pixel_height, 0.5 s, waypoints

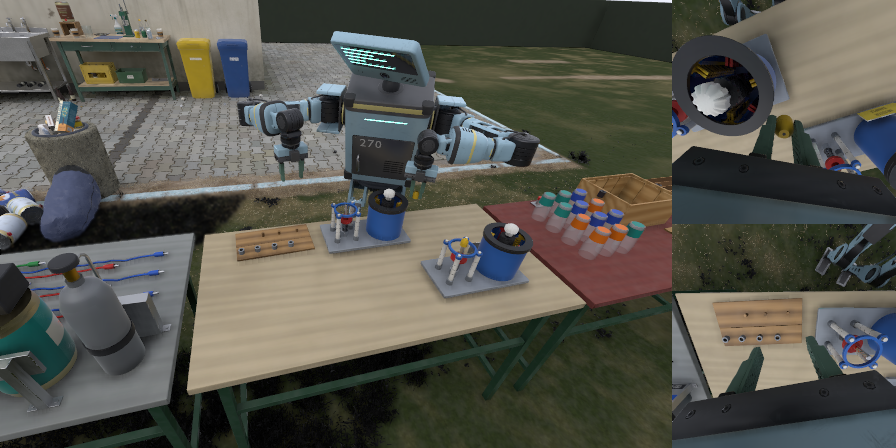R -140 561 1050, -1 100 -1, 89 1 45, 60. L 332 607 1028, 0 100 0, 95 0 -32, 23. Base. Camera 833, 3 59 80, 100 -4 0

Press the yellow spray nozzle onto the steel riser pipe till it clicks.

R291175271501499500500 L381185258500530501477 B500500500
